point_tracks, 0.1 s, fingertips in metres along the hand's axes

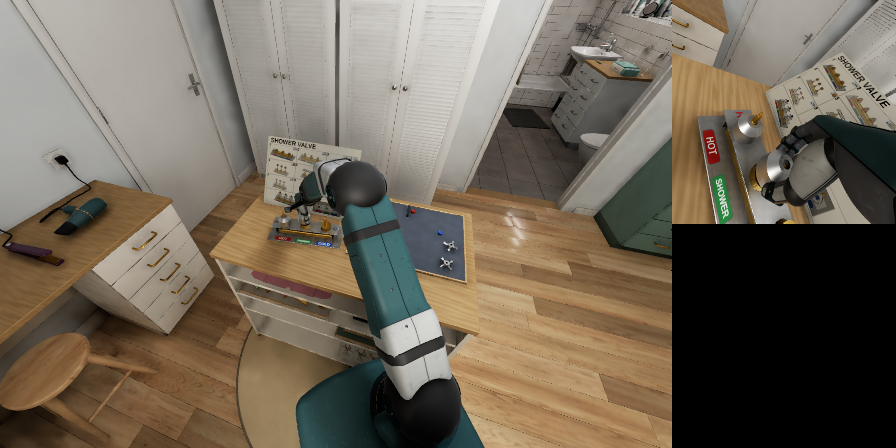R -125 -32 982, 2 70 72, -38 -66 65, 44, tips 15 16 124, 24 74 125, 6 75 125. Base. Head -16 46. Camera 775, 0 -71 -71
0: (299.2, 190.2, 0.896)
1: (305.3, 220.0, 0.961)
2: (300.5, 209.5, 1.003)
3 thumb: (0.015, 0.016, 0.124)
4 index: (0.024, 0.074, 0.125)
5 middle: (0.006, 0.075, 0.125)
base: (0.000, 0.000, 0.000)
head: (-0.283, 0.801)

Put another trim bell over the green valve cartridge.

0: (300.1, 194.9, 0.911)
1: (305.4, 222.6, 0.982)
2: (301.7, 214.6, 1.013)
3 thumb: (0.015, 0.027, 0.123)
4 index: (0.024, 0.070, 0.125)
5 middle: (0.006, 0.070, 0.124)
